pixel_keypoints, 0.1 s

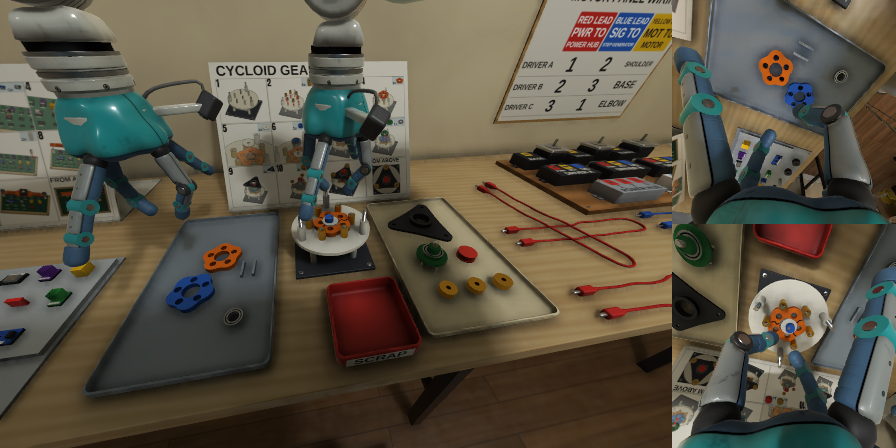R -1 -58 332, 0 78 62, -94 -22 27, 20, tips 0 -17 124, 96 0 108, 0 17 123, -96 0 109. L -214 -19 279, 0 79 62, 98 12 -15, 31, tips 0 22 123, 93 0 111, 0 -22 123, -94 0 110. Base. Head -10 38. Camera 288, 0 -79 -62

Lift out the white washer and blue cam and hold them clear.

R493323534504457530483450525t500500500i500500500m500500500r500500500 L267313501347478500309471502t500500500i503500498m500500500r498500499 B500500500
